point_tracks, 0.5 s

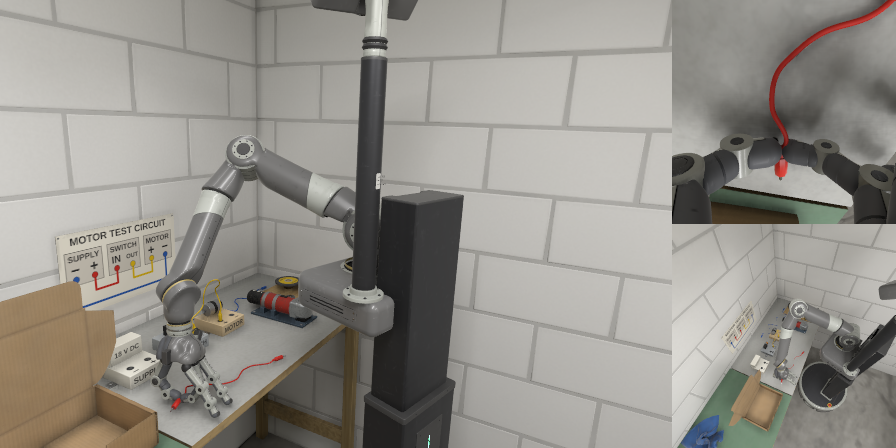R -388 443 1102, -1 99 10, 97 3 -23, 0, tips 0 -14 157, 30 110 169, 0 8 159, -30 108 169. Base. Camera 1561, 3 -98 -22
0: (179.3, 353.3, 1.090)
1: (176.9, 398.9, 1.104)
2: (184.1, 399.9, 1.100)
3: (0.000, -0.014, 0.157)
4: (0.030, 0.110, 0.169)
5: (0.000, 0.008, 0.159)
6: (-0.030, 0.108, 0.169)
base: (0.000, 0.000, 0.000)

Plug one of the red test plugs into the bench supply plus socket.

0: (179.2, 343.4, 1.083)
1: (176.8, 389.4, 1.098)
2: (184.0, 390.4, 1.093)
3: (0.000, -0.006, 0.153)
4: (0.030, 0.100, 0.174)
5: (0.000, -0.005, 0.152)
6: (-0.030, 0.096, 0.176)
